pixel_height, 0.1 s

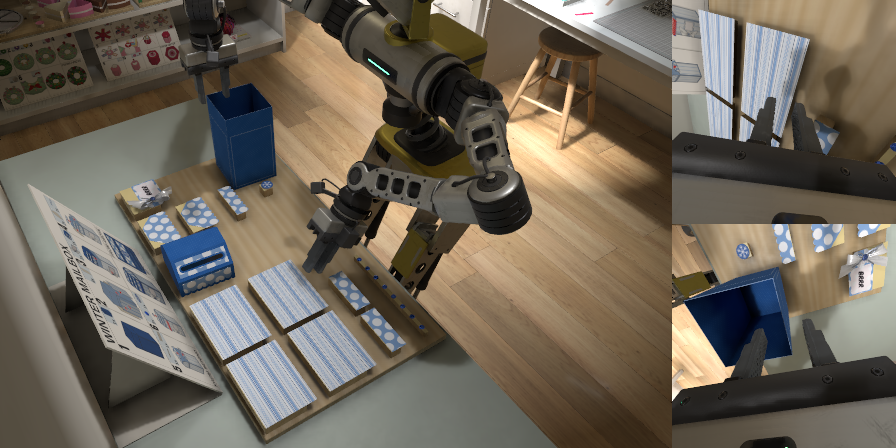R -256 766 1192, -1 100 0, -87 0 -50, 44. L -28 940 846, -48 82 -32, 68 58 45, 21. Base. Camera 1018, 1 70 72, 100 -2 0

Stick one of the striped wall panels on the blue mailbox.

R213093252 L312270064498500504500 B500500500
